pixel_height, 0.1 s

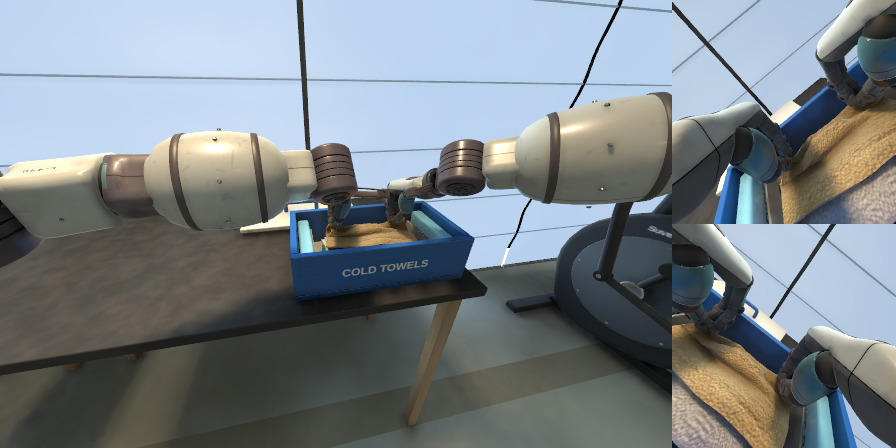R 172 300 577, -5 97 24, -31 -24 92, 0, tips 20 56 149, 29 67 153, 6 69 153. L 2 300 550, -5 97 24, 1 24 -97, 0, tips 23 -53 151, 31 -73 154, 6 -71 153. Base. Head -11 29. Camera 407, 0 48 88, 100 0 0

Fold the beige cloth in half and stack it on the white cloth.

R394219107t505520491i500483492m501494497 L336223107t502475488i498520492m500506497 B500500500 E500500
